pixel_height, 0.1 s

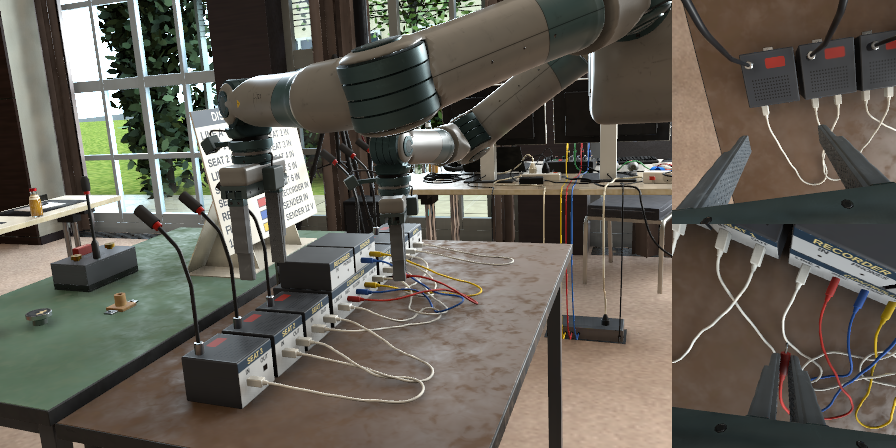R 99 404 1335, 1 100 0, 19 0 98, 12. L -140 289 1069, 1 100 0, 41 0 91, 90. Base. Camera 516, -2 21 98, 100 8 0

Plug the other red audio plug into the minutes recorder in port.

R369273111500522501488 L263262227 B500500500
